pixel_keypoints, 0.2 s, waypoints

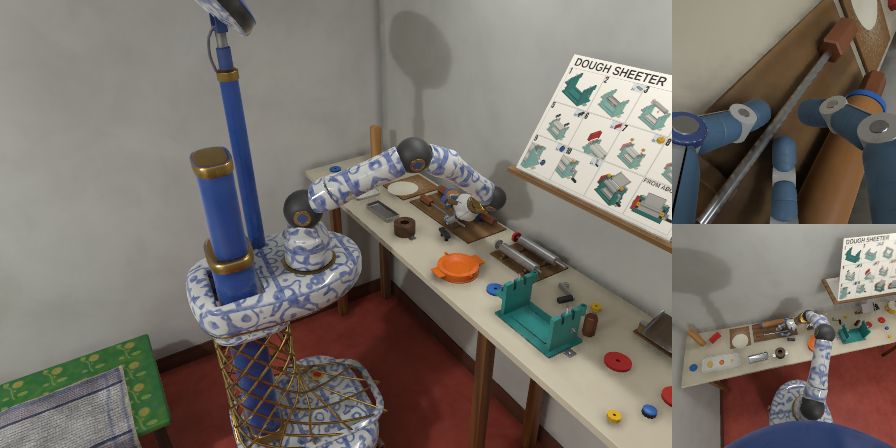R 391 -38 1796, -31 15 94, 62 -71 32, 23, tips 0 -19 146, 17 10 147, -17 10 147. Base. Camera 945, -7 -86 -51

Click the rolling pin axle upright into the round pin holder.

R631476503608494501617478503i500501500m499501500 B500500500
